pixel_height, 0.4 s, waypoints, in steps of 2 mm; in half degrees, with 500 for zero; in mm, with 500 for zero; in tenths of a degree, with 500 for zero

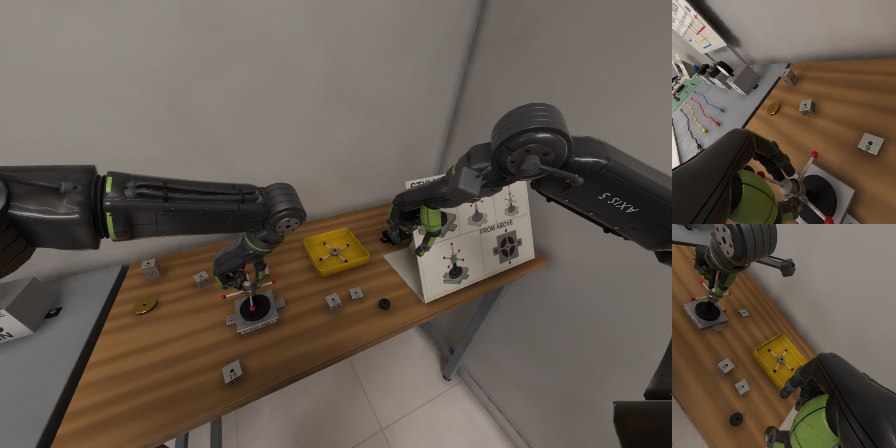R 132 263 329, 1 100 0, -68 0 74, 20, tips 15 22 124, 15 72 126, 6 43 74, -10 40 66, -21 39 59. L -188 377 339, 0 100 1, 100 0 -8, 22, tips 15 -28 125, 24 -65 125, 6 -65 125, -10 -40 66, -21 -39 60. Base. Camera 1342, 0 56 83, 100 0 0

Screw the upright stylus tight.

R407242539500500500501t500500500i500500500m500500500r500500500l500500500 L248281482499413500488t500493500i500505500m500504500r500500499l500500500 B500500500
